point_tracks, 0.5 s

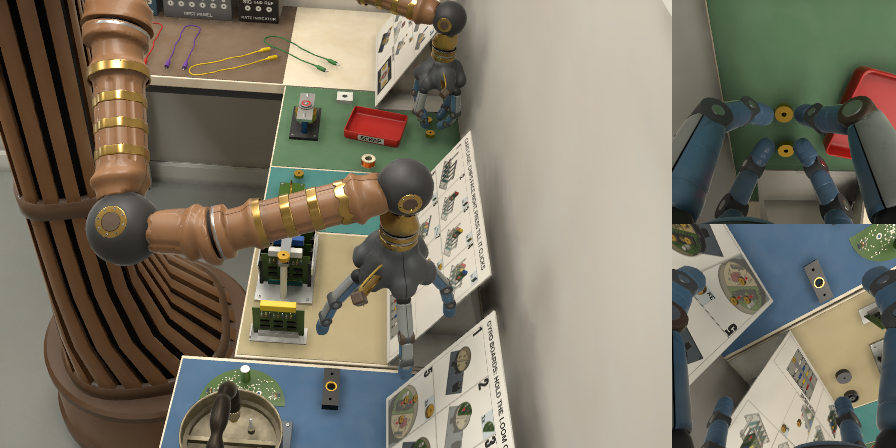R 86 156 1265, -5 74 67, -21 -66 72, 195, tips 0 -110 179, 109 0 179, 0 109 179, -109 0 179. L 253 -277 1978, -5 74 67, -72 44 -54, 38, tips 0 29 179, 29 0 179, 0 -29 178, -29 0 178. Base. Camera 1973, 5 -74 -67
0: (393.1, 265.9, 1.184)
1: (403.9, 367.8, 1.187)
2: (370.5, 270.7, 1.342)
3: (0.000, -0.110, 0.179)
4: (0.109, 0.000, 0.179)
5: (0.000, 0.109, 0.179)
6: (-0.109, 0.000, 0.179)
10: (438.5, 77.3, 1.897)
11: (424.6, 121.1, 1.962)
12: (439.0, 113.2, 1.993)
13: (0.000, 0.029, 0.179)
14: (0.029, 0.000, 0.179)
15: (0.000, -0.029, 0.178)
16: (-0.029, 0.000, 0.178)
base: (0.000, 0.000, 0.000)

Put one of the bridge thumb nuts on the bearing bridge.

0: (392.9, 265.7, 1.184)
1: (403.7, 367.7, 1.187)
2: (370.3, 270.5, 1.342)
10: (437.1, 83.4, 1.909)
11: (423.5, 126.8, 1.974)
12: (438.0, 118.7, 2.005)
15: (0.000, -0.029, 0.179)
16: (-0.029, 0.000, 0.179)
